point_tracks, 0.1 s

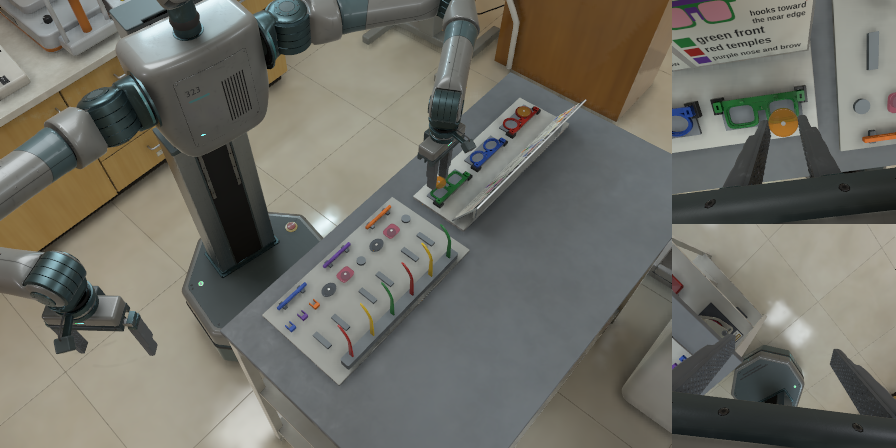R -419 234 1159, 7 57 82, -100 -1 9, 128. L 267 -119 1600, 6 58 81, -69 61 -39, 38. Base. Camera 1316, -7 -58 -81
0: (90.4, 317.3, 1.061)
1: (153.0, 346.5, 1.152)
2: (78.4, 344.3, 1.166)
10: (440.1, 146.8, 1.503)
11: (429.4, 184.3, 1.589)
12: (443.2, 171.7, 1.611)
base: (0.000, 0.000, 0.000)

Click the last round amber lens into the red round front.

0: (90.3, 317.3, 1.061)
1: (153.0, 346.6, 1.152)
2: (78.4, 344.3, 1.166)
10: (458.7, 130.1, 1.531)
11: (448.1, 167.3, 1.618)
12: (460.2, 156.0, 1.638)
